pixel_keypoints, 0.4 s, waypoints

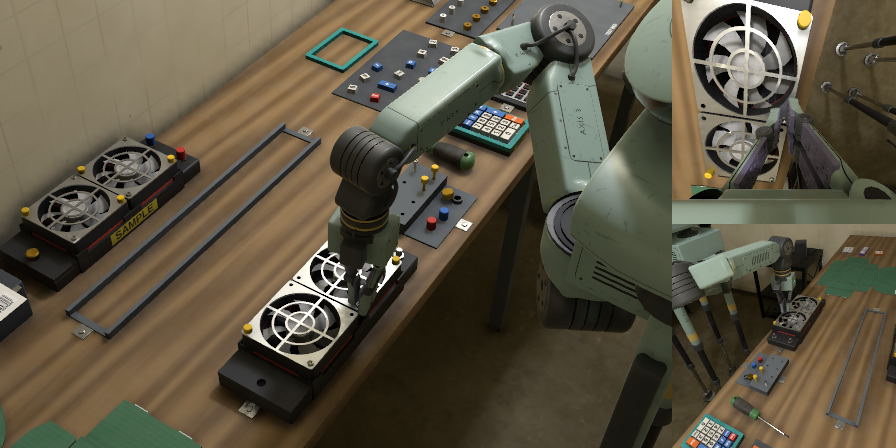R 36 101 1277, -1 73 68, 92 28 -28, 7. Base. Camera 1025, 1 -73 -68

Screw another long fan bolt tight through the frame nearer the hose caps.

R526513500510598502538610499 B500500500
